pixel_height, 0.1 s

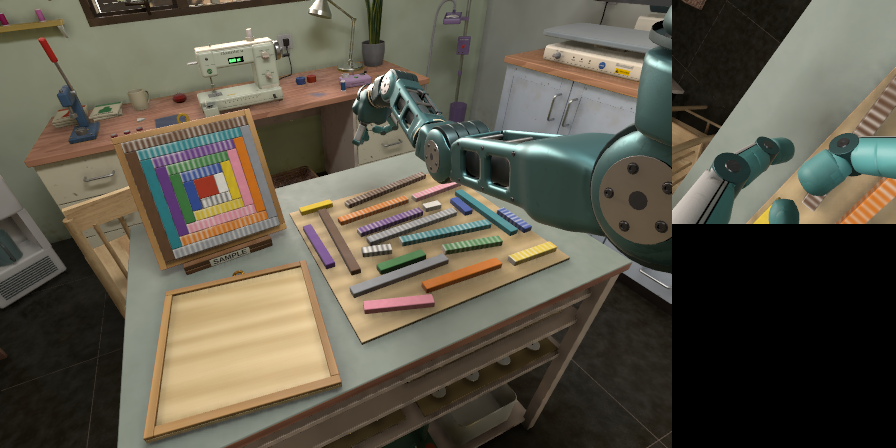R 57 417 942, -12 89 44, 47 44 -76, 10, tips 0 0 153, 17 10 113, -17 10 113. Base. Camera 583, -4 60 80, 100 7 0

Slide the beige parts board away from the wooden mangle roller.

R366143145500500500499t500500501i500500500m500500500 B500500500
